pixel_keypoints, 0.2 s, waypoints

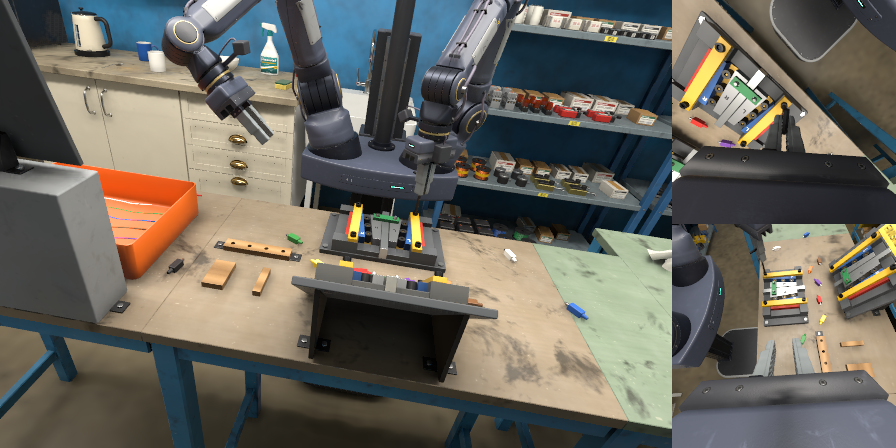R -147 -184 788, 63 71 33, -13 51 -85, 24. L 196 -81 867, -8 87 49, 85 -20 49, 6. Base. Camera 487, 10 -85 -52

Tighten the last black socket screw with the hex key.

R387295500 L596369501588447495580445507 B500500500
